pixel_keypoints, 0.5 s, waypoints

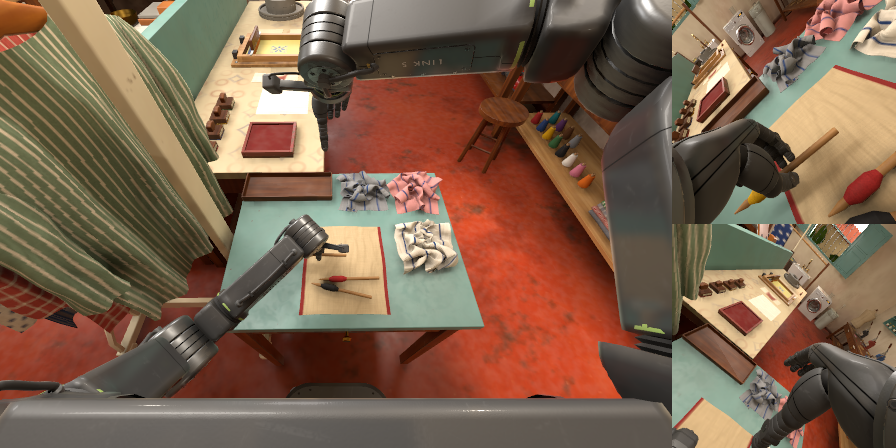R -20 -182 506, 0 58 81, 0 -81 58, 81, tips 13 -10 103, 18 89 104, 3 90 105, -11 90 102, -24 88 86. L -46 81 728, 0 71 71, -1 71 -71, 12, tips 13 -26 104, 20 -50 105, 5 -51 105, -8 -35 47, -18 -35 43. Base. Head 0 54. Camera 1500, 0 -58 -82

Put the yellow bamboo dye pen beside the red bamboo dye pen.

R486256502488382501489335501 L507506533507561516507554507t501488496i499506498m500505498r500500500l500501501 B500500500 E501500
